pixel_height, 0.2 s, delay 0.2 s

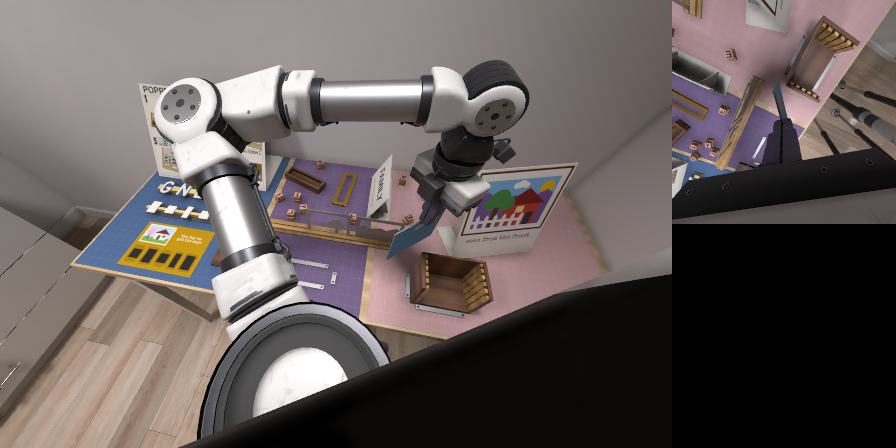R 178 366 276, 0 100 -2, 51 -1 -86, 1. Base. Head -18 55. Camera 623, 0 82 58, 100 0 0

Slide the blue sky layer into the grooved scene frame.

R479228250502568499499
